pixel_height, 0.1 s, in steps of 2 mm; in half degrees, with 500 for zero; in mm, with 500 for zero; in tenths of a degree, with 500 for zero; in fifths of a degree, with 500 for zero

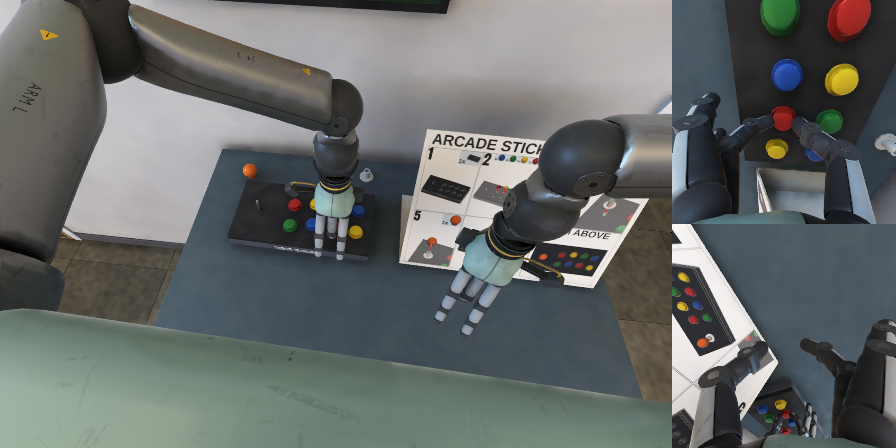R 239 552 206, -1 100 1, -48 0 -88, 37, tips 0 -28 145, 23 98 133, 0 26 146, -23 98 133. L -3 617 358, -1 100 -3, 15 3 99, 18, tips 0 18 144, 23 -78 145, 0 -18 146, -23 -78 145. Base. Head 8 60. Camera 1476, 0 87 50, 100 0 0

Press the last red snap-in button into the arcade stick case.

R467276462500500500501t500500500i500503497m500500500r500504496 L334223428499500500485t500489497i500500500m500520493r500499499 B500500500 E500499
